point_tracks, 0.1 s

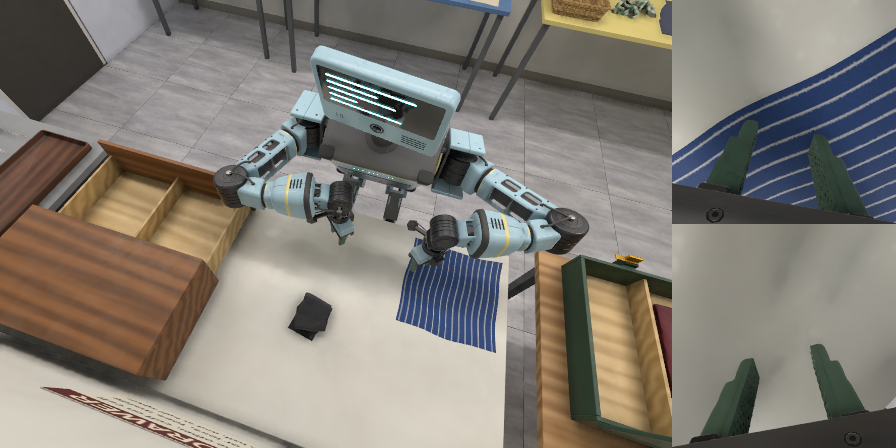R 6 38 1043, -3 53 85, -45 -76 46, 44. L 267 129 1007, -8 52 85, 89 -35 30, 43. Base. Camera 969, 5 -51 -86
0: (338.2, 214.4, 0.941)
1: (341.4, 242.0, 1.028)
2: (332.6, 226.9, 1.058)
10: (431.5, 246.1, 0.905)
11: (426.7, 259.5, 1.016)
12: (410.7, 267.3, 0.997)
base: (0.000, 0.000, 0.000)

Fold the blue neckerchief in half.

0: (338.3, 214.4, 0.941)
1: (341.5, 242.1, 1.028)
2: (332.7, 227.0, 1.058)
10: (431.7, 246.3, 0.905)
11: (426.8, 259.7, 1.016)
12: (410.9, 267.4, 0.997)
base: (-0.009, 0.023, -0.001)
